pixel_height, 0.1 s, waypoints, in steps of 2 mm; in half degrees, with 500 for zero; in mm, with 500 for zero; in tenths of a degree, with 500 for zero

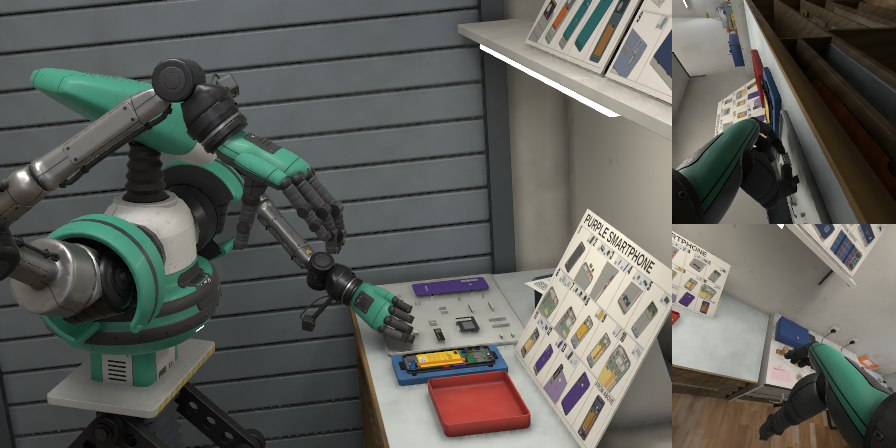R -88 349 1201, 0 100 0, 97 0 -25, 96, tips 15 -12 123, 21 106 124, 4 106 125, -13 107 122, -28 104 102. L 79 784 1950, 78 59 20, -25 0 97, 8, tips 18 -30 107, 18 -61 108, 7 -44 67, -10 -41 60, -21 -40 54. Base. Camera 1650, -2 27 96, 100 9 0

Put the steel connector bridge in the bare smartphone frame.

R287239650500500500500 L412337430500500500497t500498498i500504499m500500501r500501501l500500500
